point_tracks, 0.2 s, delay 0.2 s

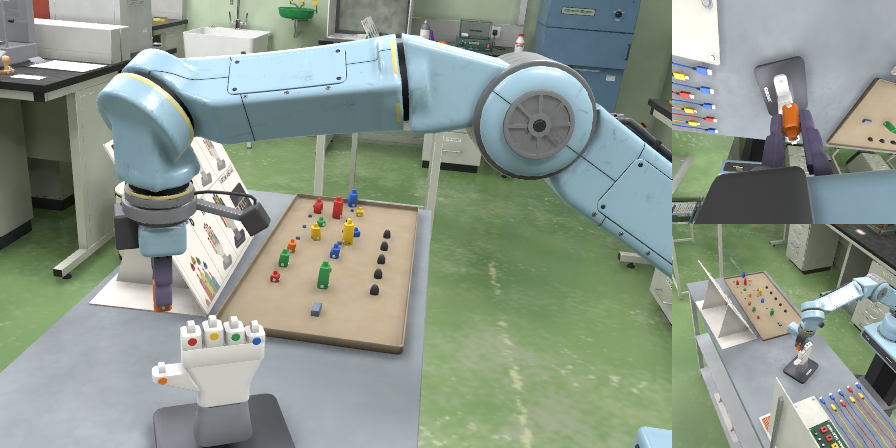R -177 68 678, -8 90 44, -32 -44 84, 16. Base. Camera 1430, 7 -93 -37
0: (158.3, 181.4, 0.626)
1: (163.9, 299.2, 0.664)
2: (160.2, 280.9, 0.693)
base: (0.000, 0.000, 0.000)

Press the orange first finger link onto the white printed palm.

0: (154.7, 183.6, 0.620)
1: (159.4, 298.2, 0.664)
2: (157.7, 287.6, 0.681)
